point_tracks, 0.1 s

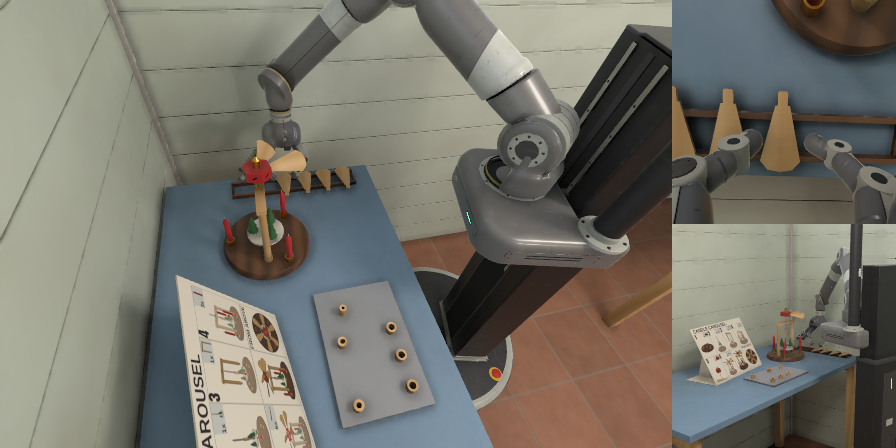R -162 -157 1061, -4 78 63, -97 12 -22, 42, tips 0 -34 176, 30 125 157, 0 31 178, -30 122 159. Base. Camera 774, 6 -65 -76
0: (280.7, 136.2, 0.985)
1: (292.8, 171.5, 1.067)
2: (272.8, 173.3, 1.054)
3: (0.000, -0.034, 0.176)
4: (0.030, 0.125, 0.157)
5: (0.000, 0.031, 0.178)
6: (-0.030, 0.122, 0.159)
base: (0.000, 0.000, 0.000)

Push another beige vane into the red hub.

0: (281.4, 138.6, 0.991)
1: (293.1, 173.3, 1.075)
2: (273.1, 175.0, 1.060)
3: (0.000, -0.034, 0.175)
5: (0.000, 0.032, 0.178)
6: (-0.030, 0.126, 0.156)
